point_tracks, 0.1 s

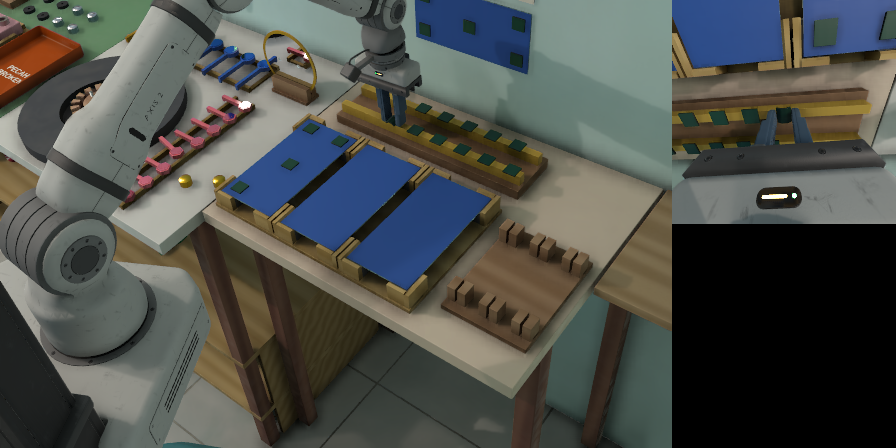R 106 -198 1473, 15 72 68, -76 -36 54, 22. Base. Camera 962, -11 -70 -71
0: (385.7, 59.2, 1.391)
1: (401.5, 118.4, 1.462)
2: (383.5, 111.8, 1.484)
base: (0.000, 0.000, 0.000)

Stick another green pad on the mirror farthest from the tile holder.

0: (385.7, 59.3, 1.391)
1: (401.6, 118.4, 1.462)
2: (383.5, 111.9, 1.485)
